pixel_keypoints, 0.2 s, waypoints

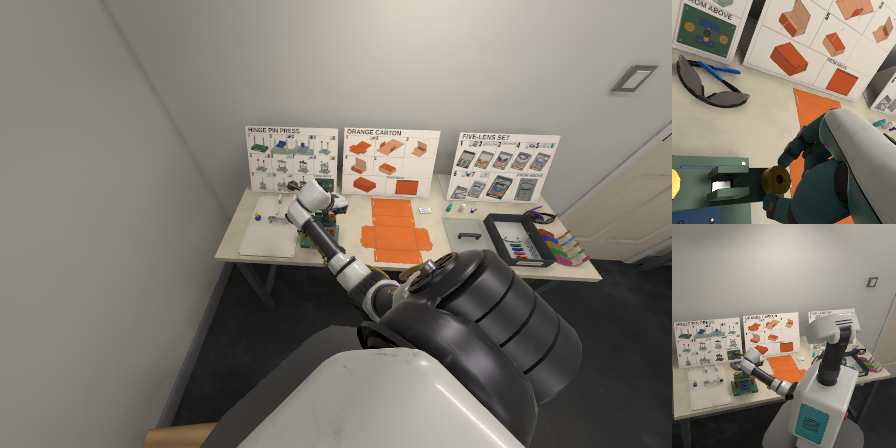R -14 -29 830, 0 64 77, 56 -64 53, 16, tips 14 25 124, 15 69 125, 7 45 63, -10 43 56, -22 42 51. Base. Head -41 51. Camera 763, 0 -63 -78

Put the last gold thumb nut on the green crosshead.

R495451500495494494496479507t500500500i500499500m500500501r500500500l501499501 B500500500
